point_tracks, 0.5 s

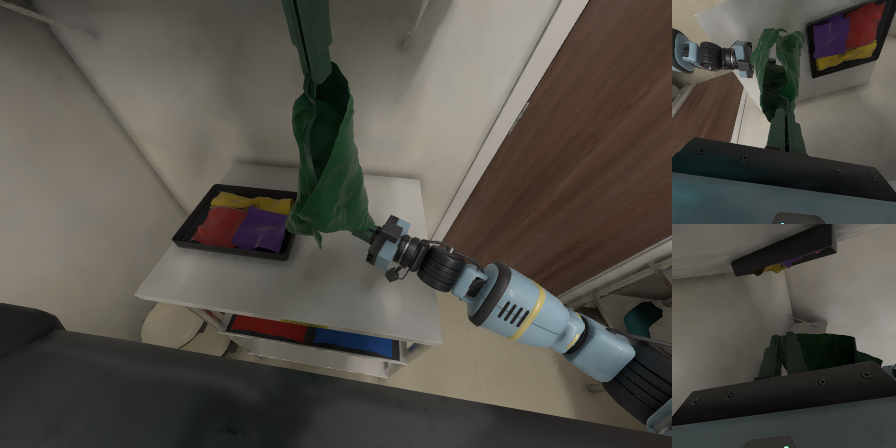R 30 -2 509, -84 -43 33, -54 64 -55, 8. L -20 -157 218, 9 31 95, -79 -56 26, 2. Base. Head 8 50. Camera 519, 0 -65 -76
0: (397.7, 246.3, 0.470)
1: (351.5, 218.0, 0.517)
2: (345.2, 226.0, 0.501)
10: (269.2, -191.9, 0.105)
11: (306.3, 58.0, 0.221)
12: (323.3, 66.3, 0.215)
base: (0.000, 0.000, 0.000)
head: (0.146, 0.867)

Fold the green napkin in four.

0: (397.8, 246.3, 0.470)
1: (350.6, 219.0, 0.514)
2: (346.1, 224.8, 0.503)
10: (269.2, -192.2, 0.105)
11: (306.6, 58.1, 0.221)
12: (323.0, 66.1, 0.215)
